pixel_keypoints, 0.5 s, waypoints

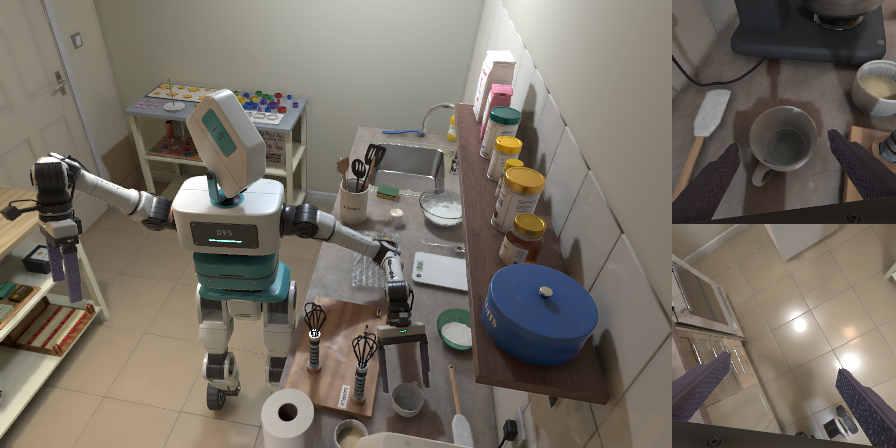R -628 144 1056, -4 95 30, -69 -25 68, 128. L 195 448 1259, 8 99 -9, -99 7 -15, 105. Base. Camera 1193, 4 -79 -61

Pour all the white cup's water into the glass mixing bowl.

R224518500 L565694497548765497591755497 B500500500
